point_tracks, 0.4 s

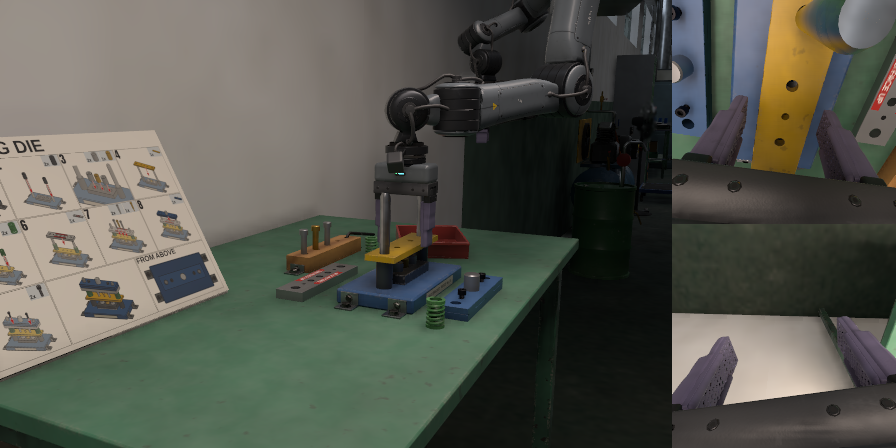R 415 -244 1854, 0 98 18, -27 17 -95, 94. L 114 21 1091, 0 98 18, -89 -8 46, 66. Base. Camera 1160, 0 -98 -18
0: (483.5, 93.7, 1.833)
1: (482.9, 136.0, 1.908)
2: (480.5, 137.9, 1.800)
10: (405.2, 163.7, 1.070)
11: (380.1, 233.3, 1.111)
12: (428.2, 238.2, 1.071)
base: (0.000, 0.000, 0.000)

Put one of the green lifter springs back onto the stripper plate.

0: (483.3, 93.6, 1.833)
1: (482.7, 135.9, 1.908)
2: (480.3, 137.8, 1.800)
10: (400.2, 116.3, 1.090)
11: (381.7, 186.8, 1.126)
12: (416.1, 189.1, 1.097)
